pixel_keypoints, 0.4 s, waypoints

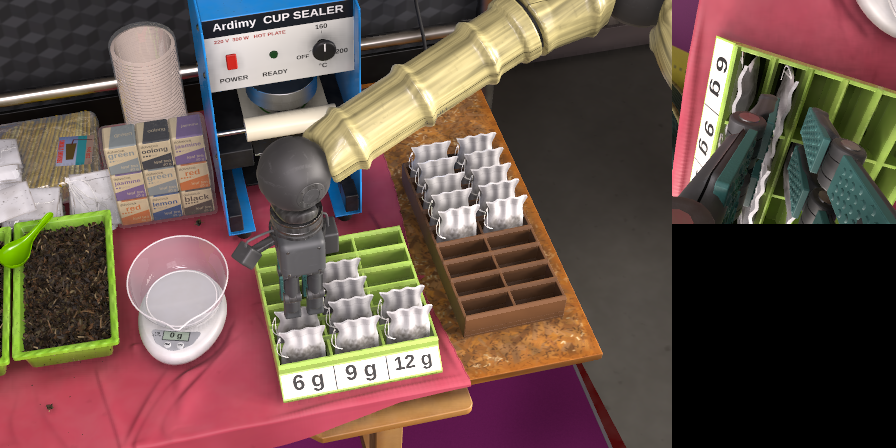R -46 94 1473, 1 66 75, -21 -73 65, 20. Base. Camera 1274, -2 -67 -74

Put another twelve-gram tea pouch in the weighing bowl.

R556418535557527533550495532 B500500500
